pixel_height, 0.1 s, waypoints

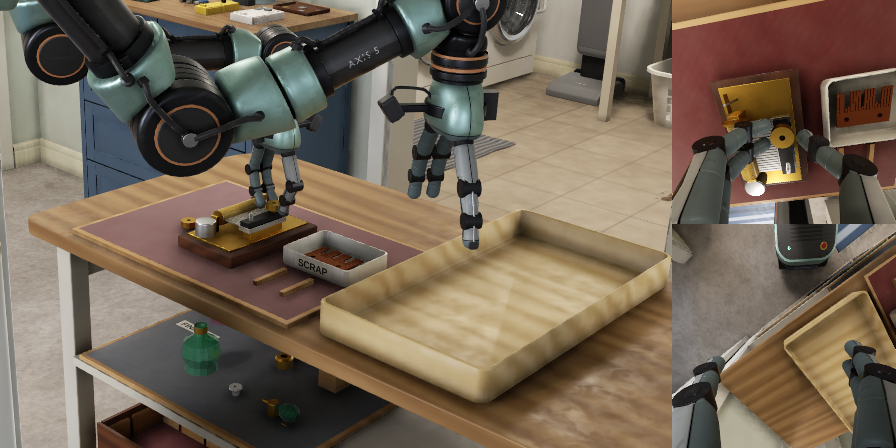R 139 436 1148, 0 100 0, -26 -1 96, 126, tips 0 -75 146, 12 74 147, -12 74 147. L -69 613 1619, 0 100 0, 60 0 -80, 28, tips 0 23 146, 12 -22 146, -12 -22 147. Base. Camera 693, 1 37 93, 100 -4 0

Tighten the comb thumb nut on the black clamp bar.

R445208257500499499500 L275200080501445500499t500500500i500500501m500500500 B499501500
